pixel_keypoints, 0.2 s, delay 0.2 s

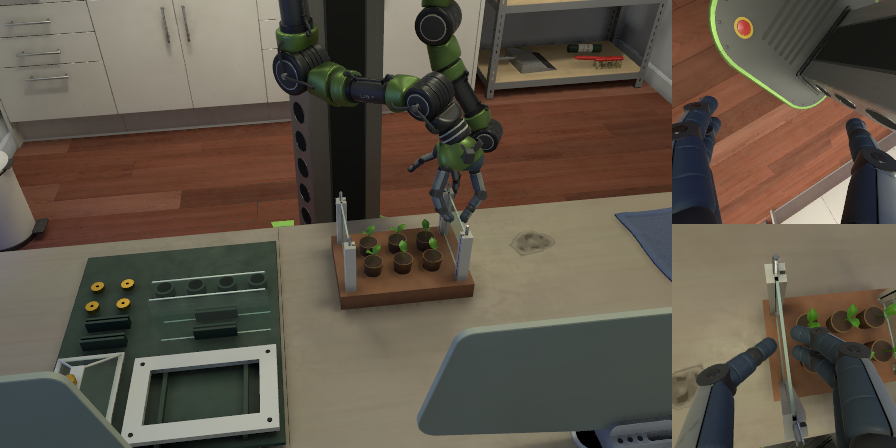R 237 -19 1205, -5 99 11, -99 -4 -10, 14, tips 0 -16 145, 12 15 146, -12 15 146. L 297 -134 1866, -29 65 70, -87 -49 9, 126, tips 0 75 145, 12 -74 147, -12 -74 147. Base. Camera 1640, -3 -78 -63

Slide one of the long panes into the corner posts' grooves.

R614366474618460474598458475t500500500i500500500m500500500 L612390500 B500500500
